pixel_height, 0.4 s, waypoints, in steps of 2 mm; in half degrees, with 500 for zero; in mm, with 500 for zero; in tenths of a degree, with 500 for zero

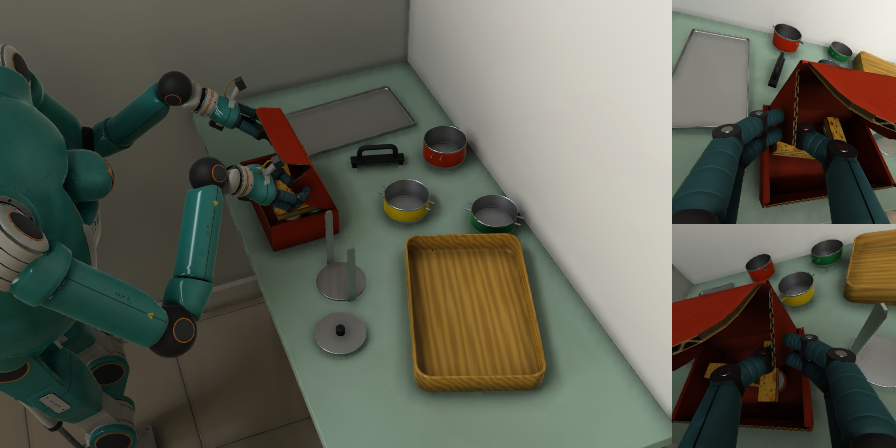R -104 1230 1305, 69 59 43, 39 21 -90, 0, tips 0 -8 145, 12 7 146, -12 8 146. L -174 1228 1491, 81 59 7, 23 -21 -95, 0, tips 0 8 146, 12 -7 146, -12 -8 146. Base. Camera 2151, -2 71 70, 100 2 0

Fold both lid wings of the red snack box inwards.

R292199450508497472500t500511495i500492497m500491497 L264142450510504473500t500489495i500508497m500509497 B500500500
